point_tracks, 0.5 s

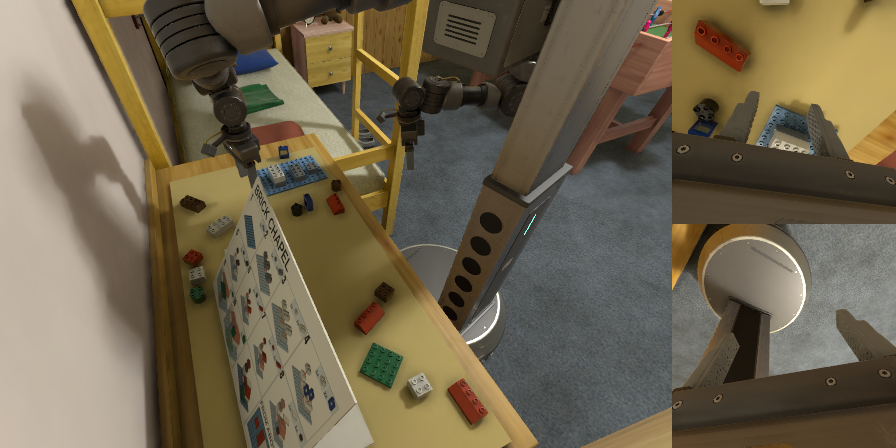R 241 -224 1107, 19 68 71, 14 -73 67, 110. L -234 -122 914, 2 69 72, -62 -56 55, 54. Base. Camera 665, -1 -69 -72
0: (408.0, 120.7, 1.022)
1: (409.6, 166.2, 1.064)
2: (409.4, 142.2, 1.150)
10: (237.5, 138.1, 0.828)
11: (241.1, 170.7, 0.935)
12: (254.3, 184.1, 0.893)
base: (0.000, 0.000, 0.000)

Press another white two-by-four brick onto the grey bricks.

0: (408.0, 120.7, 1.022)
1: (409.6, 166.2, 1.064)
2: (409.5, 142.2, 1.151)
10: (206.9, 169.5, 0.787)
11: (211.9, 201.6, 0.889)
12: (228.8, 213.5, 0.857)
